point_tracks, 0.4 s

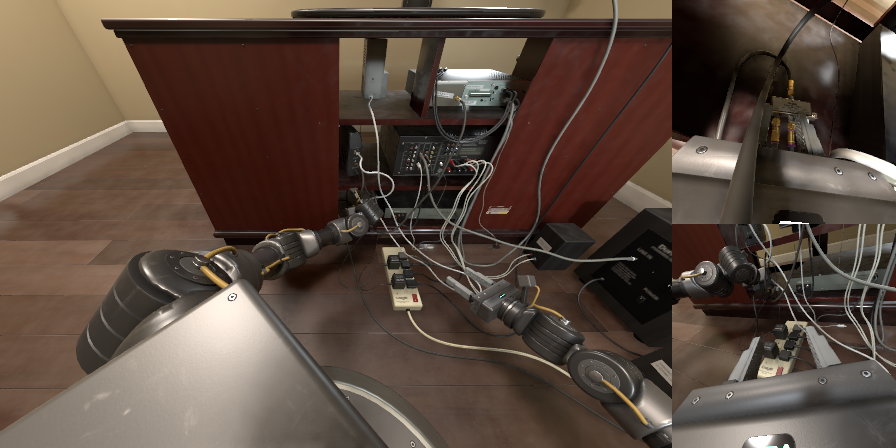R 344 146 619, -43 -39 81, 90 -29 33, 60. L 85 -54 947, -12 -6 99, 97 -23 10, 32. Head 45 41. Camera 616, 0 -75 -66
0: (504.7, 306.2, 0.522)
1: (448.9, 281.4, 0.606)
2: (469.5, 270.7, 0.632)
10: (361.8, 210.4, 0.828)
11: (361.1, 208.9, 0.949)
12: (349.2, 211.7, 0.944)
head: (0.780, 0.722)

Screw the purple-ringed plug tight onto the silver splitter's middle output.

0: (504.6, 306.2, 0.522)
1: (448.8, 281.4, 0.606)
2: (469.4, 270.8, 0.632)
10: (361.4, 213.0, 0.836)
11: (360.8, 211.2, 0.957)
12: (349.0, 213.9, 0.952)
head: (0.782, 0.721)
